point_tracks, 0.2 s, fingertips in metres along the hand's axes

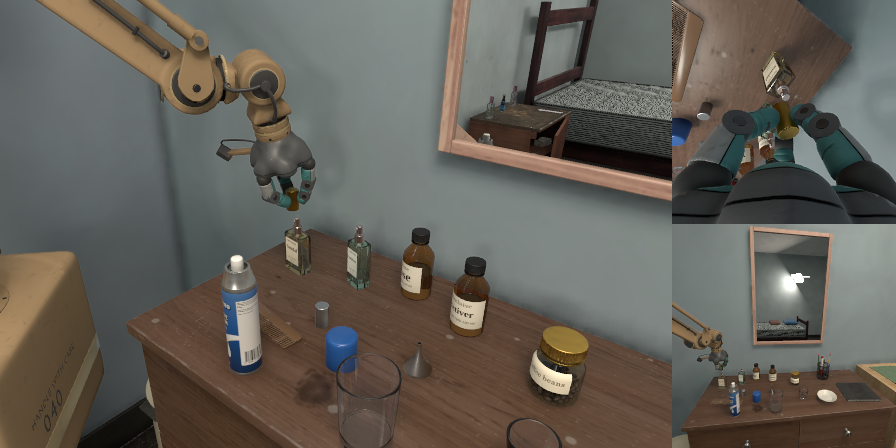R -80 -54 885, 18 77 61, 63 -56 53, 16, tips 0 -17 118, 17 10 122, -16 9 122. Camera 501, 1 -90 -43
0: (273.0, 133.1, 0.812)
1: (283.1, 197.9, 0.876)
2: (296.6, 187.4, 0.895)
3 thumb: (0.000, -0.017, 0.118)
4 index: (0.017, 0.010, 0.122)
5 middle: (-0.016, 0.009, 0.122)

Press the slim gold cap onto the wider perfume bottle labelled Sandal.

0: (278.6, 134.8, 0.827)
1: (290.6, 196.3, 0.894)
2: (298.3, 190.3, 0.906)
3 thumb: (0.000, 0.002, 0.102)
4 index: (-0.013, -0.007, 0.087)
5 middle: (0.014, -0.008, 0.087)
